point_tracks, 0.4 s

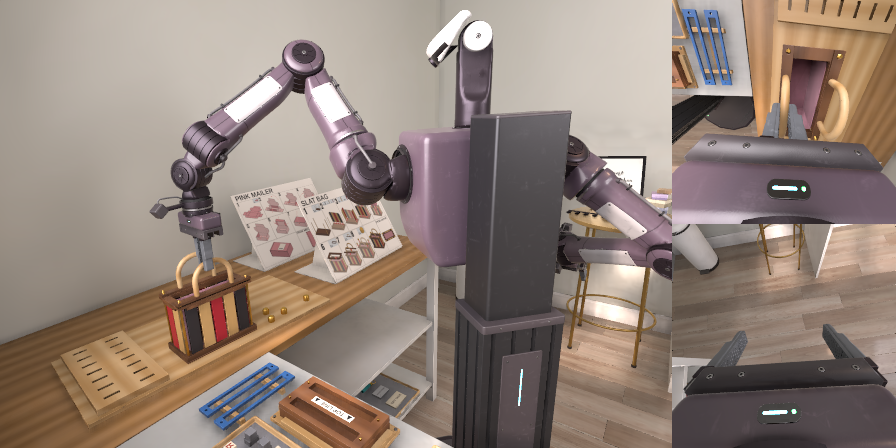R 740 157 1291, 52 54 66, 71 15 -69, 110. L -296 91 899, 6 96 27, -72 -15 68, 11. Base. Camera 542, -6 -96 -27
0: (555.8, 253.2, 1.212)
1: (540.1, 266.6, 1.336)
2: (584.1, 276.0, 1.246)
10: (197.3, 212.0, 0.867)
11: (201.8, 261.6, 0.910)
12: (208.6, 264.5, 0.889)
base: (0.000, 0.000, 0.000)

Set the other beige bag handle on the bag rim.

0: (555.8, 253.2, 1.211)
1: (540.1, 266.5, 1.335)
2: (584.1, 276.0, 1.246)
10: (196.0, 213.1, 0.867)
11: (202.2, 263.2, 0.906)
12: (206.5, 265.0, 0.892)
